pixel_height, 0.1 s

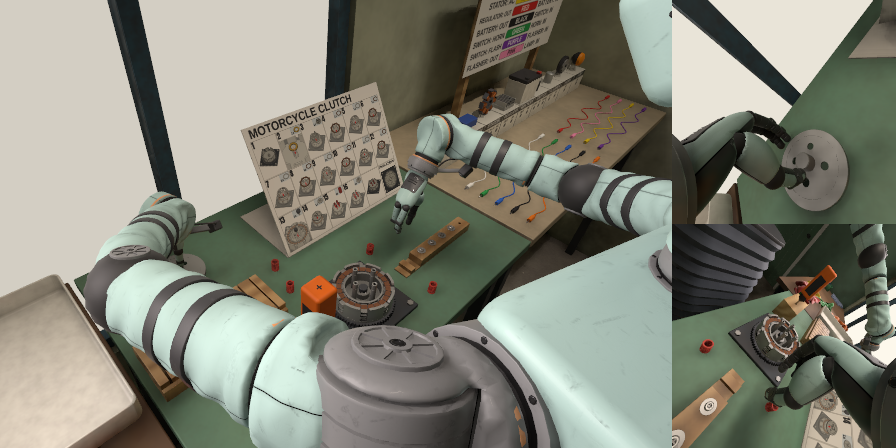R 181 593 700, 0 100 0, -65 0 -76, 15, tips 12 20 104, 13 59 105, 5 37 62. L -298 652 638, 0 100 0, 57 0 -82, 40, tips 13 -13 104, 20 -66 105, 6 -65 105. Base. Camera 709, 4 65 76, 100 -6 0

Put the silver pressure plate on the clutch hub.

R403224116500500500499t500500500i500499500m500500500 L175258047500501500500t500500500m500501500 B500500500
